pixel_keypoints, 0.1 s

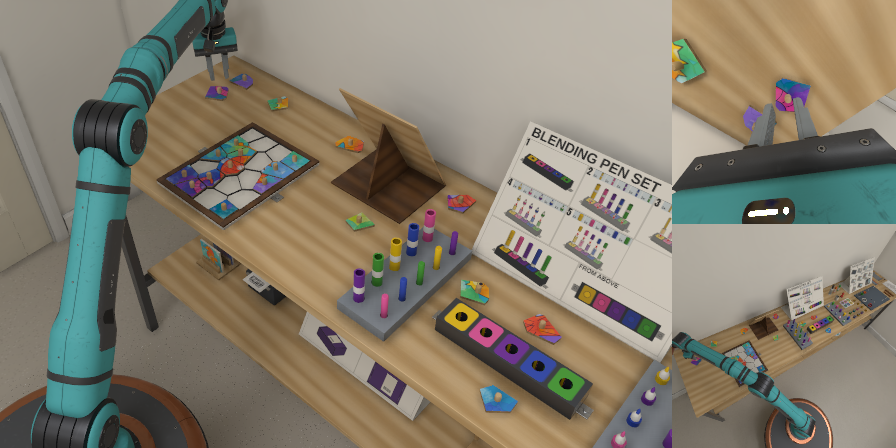R -315 -403 1890, 1 72 69, -97 18 -18, 27. Base. Camera 1092, -1 -72 -69

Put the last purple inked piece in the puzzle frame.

R375216506390275506372278506 B500500500
